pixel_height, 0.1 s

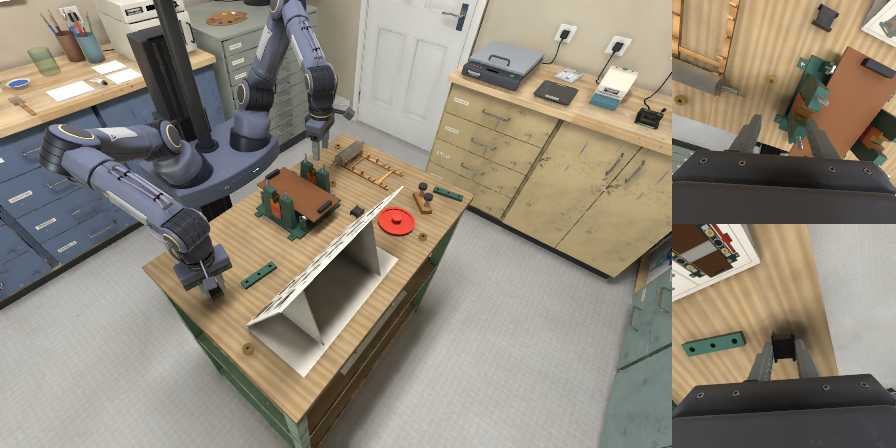R -278 720 425, 0 100 0, -80 0 -60, 28. L -27 615 872, 0 100 0, -37 0 -93, 60. Base. Camera 777, 3 74 67, 100 -4 0

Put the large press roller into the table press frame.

R213287060500502500490 L326145155500468500506 B500500500
